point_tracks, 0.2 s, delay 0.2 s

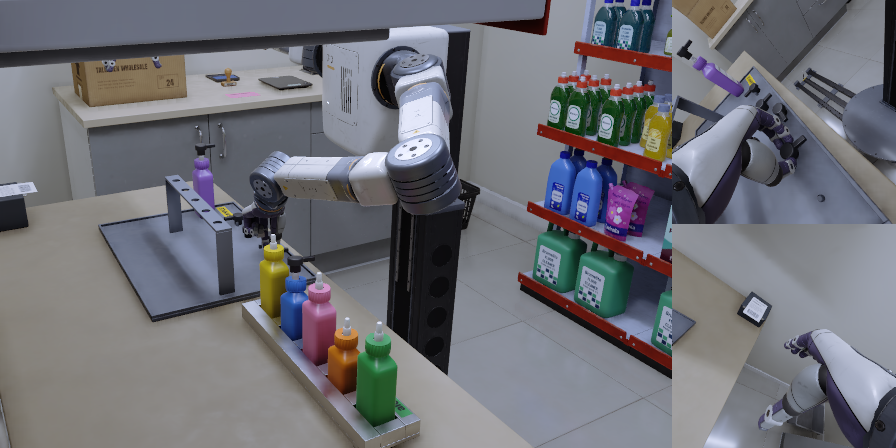R -503 -395 1717, -1 92 39, -90 16 -40, 96, tips 15 -12 123, 21 106 124, 4 106 125, -13 107 122, -28 104 102. L -131 53 1424, -2 92 39, 30 38 -88, 18, tips 15 -31 123, 24 -64 125, 6 -64 124, -10 -40 62, -21 -40 56. Base. Camera 640, 1 -92 -39
0: (127.7, 14.1, 1.670)
1: (156.2, 62.7, 1.741)
2: (108.6, 65.8, 1.694)
3: (0.015, -0.012, 0.123)
4: (0.021, 0.106, 0.124)
5: (0.004, 0.106, 0.125)
6: (-0.013, 0.107, 0.122)
7: (-0.028, 0.104, 0.102)
10: (270.3, 194.1, 1.377)
11: (273.5, 252.4, 1.407)
12: (269.5, 244.9, 1.441)
13: (0.015, -0.031, 0.123)
14: (0.024, -0.064, 0.125)
15: (0.006, -0.064, 0.124)
16: (-0.010, -0.040, 0.062)
17: (-0.021, -0.040, 0.056)
base: (0.000, 0.000, 0.000)

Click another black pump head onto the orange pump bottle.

0: (127.7, 14.2, 1.670)
1: (156.1, 62.8, 1.741)
2: (108.5, 65.8, 1.694)
10: (276.9, 174.3, 1.337)
11: (279.2, 233.4, 1.373)
12: (276.5, 228.9, 1.394)
13: (0.016, -0.042, 0.120)
14: (0.022, -0.056, 0.123)
15: (0.006, -0.059, 0.123)
16: (-0.010, -0.041, 0.057)
17: (-0.021, -0.040, 0.053)
